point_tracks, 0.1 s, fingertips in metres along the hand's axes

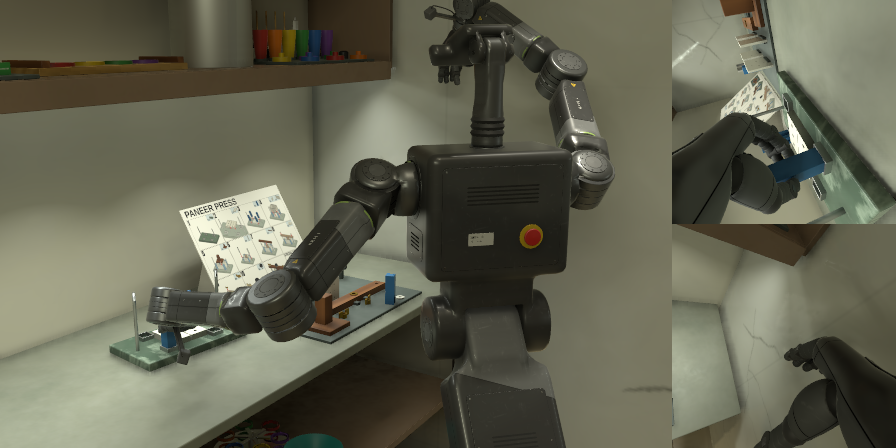R 305 -387 2018, 1 97 24, -18 -23 96, 96, tips 15 -12 123, 21 106 124, 4 106 125, -13 107 122, -28 104 102. L -369 230 1672, -61 35 71, -72 13 -68, 19, tips 15 -30 124, 23 -65 125, 7 -63 125, -11 -43 56, -22 -42 51. Base. Camera 1515, -1 -97 -24
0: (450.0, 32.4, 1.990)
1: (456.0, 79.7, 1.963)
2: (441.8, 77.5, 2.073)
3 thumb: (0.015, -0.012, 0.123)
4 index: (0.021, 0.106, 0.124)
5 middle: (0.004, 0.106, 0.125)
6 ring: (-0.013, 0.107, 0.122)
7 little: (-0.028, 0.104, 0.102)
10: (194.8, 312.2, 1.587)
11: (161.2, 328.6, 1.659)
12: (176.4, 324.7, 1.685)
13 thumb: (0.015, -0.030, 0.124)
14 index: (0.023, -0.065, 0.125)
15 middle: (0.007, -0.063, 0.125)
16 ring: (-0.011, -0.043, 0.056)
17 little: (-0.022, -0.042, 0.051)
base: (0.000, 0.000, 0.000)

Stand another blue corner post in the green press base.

0: (450.0, 32.4, 1.990)
1: (456.1, 79.6, 1.963)
2: (441.8, 77.5, 2.073)
10: (195.0, 314.3, 1.589)
11: (164.4, 329.9, 1.665)
12: (173.8, 327.4, 1.682)
13 thumb: (0.017, -0.044, 0.120)
14 index: (0.022, -0.056, 0.122)
15 middle: (0.006, -0.058, 0.123)
